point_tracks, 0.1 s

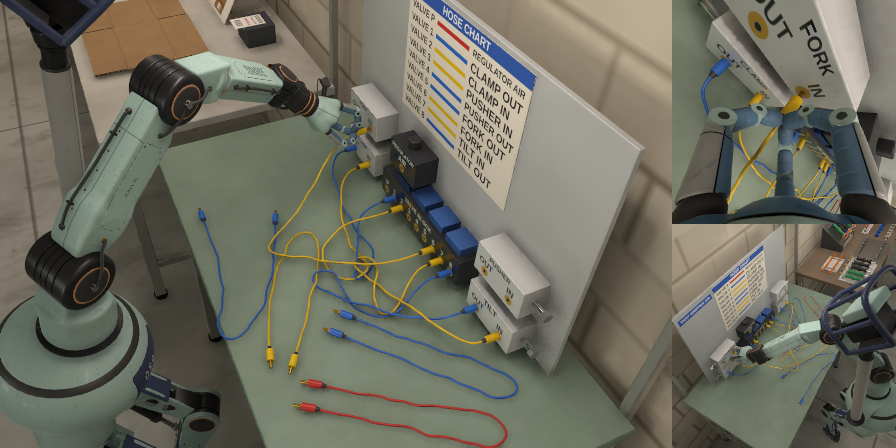R 47 -224 1603, 71 35 61, 56 24 -79, 2, tips 0 -10 133, 6 3 130, -8 6 134. Base. Camera 1105, 0 -72 -70
0: (319.1, 111.0, 1.530)
1: (351.5, 132.3, 1.612)
2: (356.6, 133.5, 1.595)
3: (0.000, -0.010, 0.133)
4: (0.006, 0.003, 0.130)
5: (-0.008, 0.006, 0.134)
base: (0.000, 0.000, 0.000)

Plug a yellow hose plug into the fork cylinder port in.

0: (322.4, 109.3, 1.530)
1: (354.9, 130.7, 1.611)
2: (359.7, 131.7, 1.595)
3: (0.000, -0.001, 0.127)
4: (0.000, 0.000, 0.126)
5: (0.004, -0.003, 0.124)
